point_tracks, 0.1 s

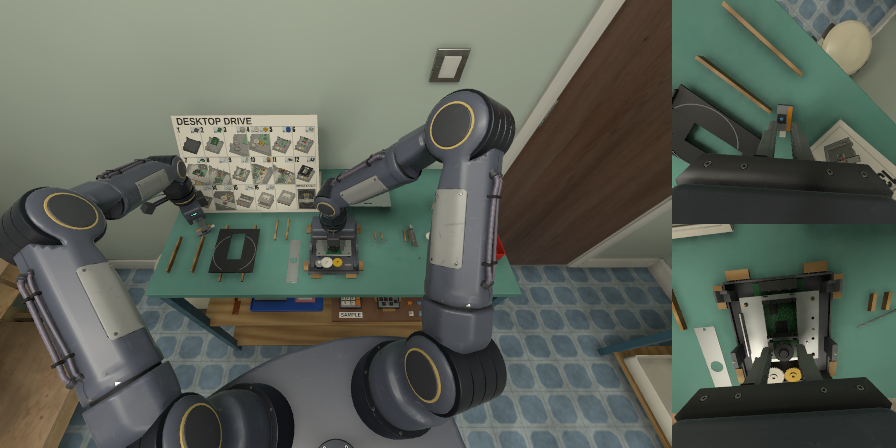R -6 65 801, 0 56 83, 100 0 0, 36. L -411 -1 841, -1 58 81, -57 -67 48, 19. Base. Head -15 54. Camera 725, 0 -58 -82
0: (332.3, 222.1, 0.702)
1: (323.2, 245.4, 0.801)
2: (342.5, 245.3, 0.801)
10: (184.1, 197.0, 0.743)
11: (199.2, 218.5, 0.850)
12: (203.5, 227.0, 0.832)
base: (0.000, 0.000, 0.000)
head: (-0.259, 0.950)

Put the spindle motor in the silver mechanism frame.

0: (332.4, 222.1, 0.702)
1: (322.9, 245.3, 0.801)
2: (342.8, 245.3, 0.801)
10: (184.1, 197.0, 0.743)
11: (199.3, 218.4, 0.850)
12: (203.6, 227.0, 0.832)
